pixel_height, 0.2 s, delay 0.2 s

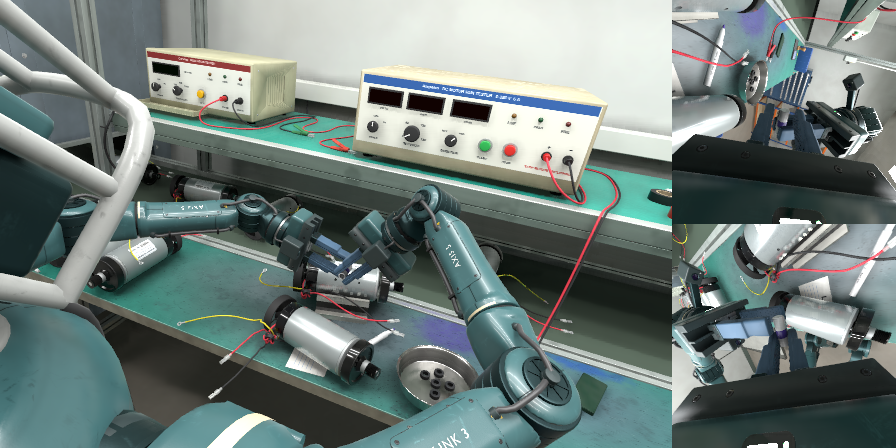R 56 398 642, -58 78 24, 72 63 -30, 13. L 52 399 675, 89 27 -36, 25 -96 -10, 28. Camera 579, 4 42 90, 100 -10 0

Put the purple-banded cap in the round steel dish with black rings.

R367286173494490477487 L309245200500500500500
